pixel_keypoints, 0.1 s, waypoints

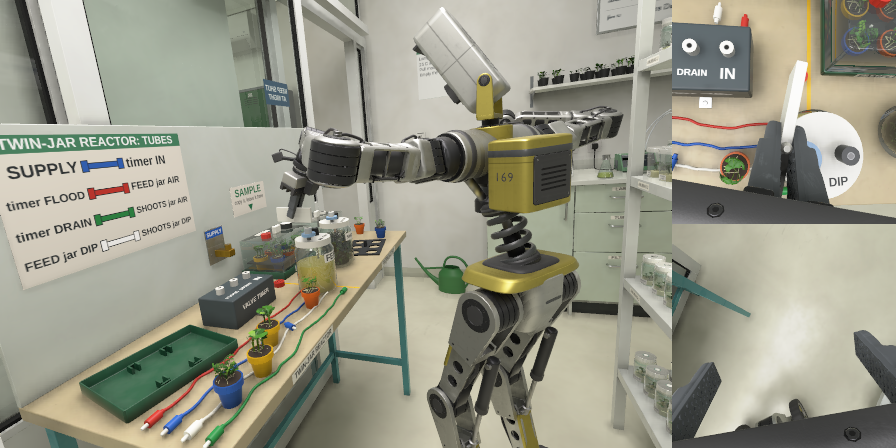R 595 -198 1388, 0 80 59, 97 -14 20, 110. L -118 -31 990, -29 85 44, 55 -23 81, 7. Base. Camera 408, -10 -97 -21

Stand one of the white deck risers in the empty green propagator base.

R660379500637425500666419501 L467423499458482496454483503 B500500500
